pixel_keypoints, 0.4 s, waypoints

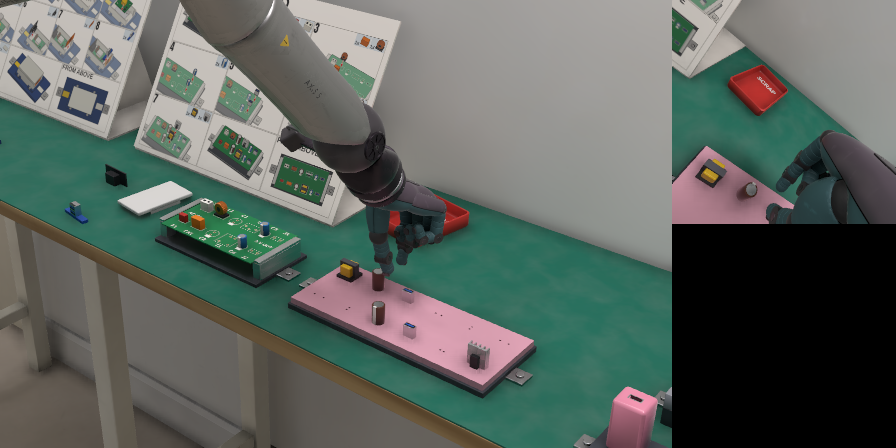R 72 43 1298, 0 88 48, 63 -37 68, 5, tips 15 32 125, 15 61 125, 6 43 74, -10 40 66, -22 39 60. Camera 726, 0 -88 -48

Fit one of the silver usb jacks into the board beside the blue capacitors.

R575431490568568493578558490t500501500i500501500m500500500r500500500l500500500
